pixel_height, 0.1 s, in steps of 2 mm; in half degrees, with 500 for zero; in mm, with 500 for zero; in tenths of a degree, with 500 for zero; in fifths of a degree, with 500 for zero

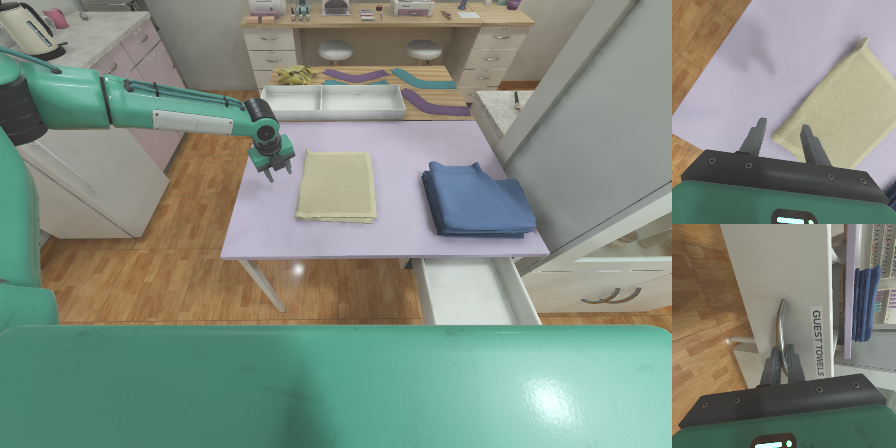R 437 756 -20, 0 47 88, -1 -88 47, 10. L -173 521 530, -1 98 20, 87 -9 49, 50. Base. Head 0 56. Camera 1489, 0 83 55, 100 0 0

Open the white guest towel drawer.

R506396367499500500491 L278173485500500500500
